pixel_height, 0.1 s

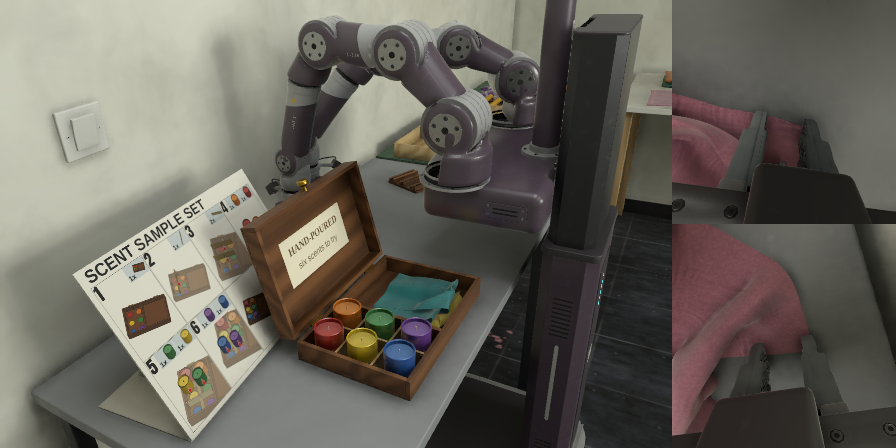R -107 637 1308, -1 100 -1, -66 0 75, 31. L -120 637 1160, 0 100 0, -82 0 -57, 31. Base. Camera 650, -3 45 89, 100 6 0

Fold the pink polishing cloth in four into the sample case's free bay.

R310219010500500500500 L302247011500500500500 B500500500
